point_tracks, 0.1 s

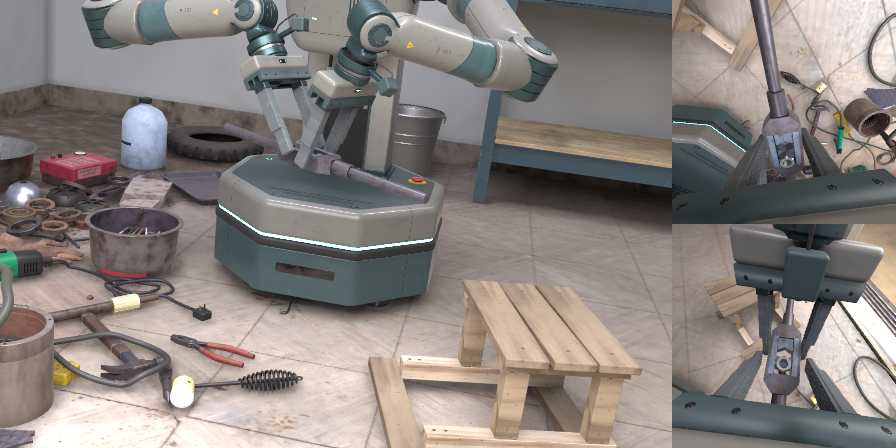R -60 -142 1468, 35 93 -9, -63 16 -76, 76. L -37 -117 1455, -37 79 48, -63 16 -76, 58. Camera 780, 11 -95 -30
0: (278.9, 82.2, 1.479)
1: (319.1, 141.3, 1.504)
2: (283.5, 146.2, 1.432)
10: (339.5, 98.4, 1.397)
11: (299.5, 159.1, 1.426)
12: (328.0, 154.6, 1.485)

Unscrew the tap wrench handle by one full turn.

0: (276.4, 83.0, 1.484)
1: (317.2, 141.6, 1.508)
2: (281.5, 146.4, 1.435)
10: (340.6, 95.4, 1.394)
11: (301.9, 155.5, 1.427)
12: (326.7, 151.7, 1.478)
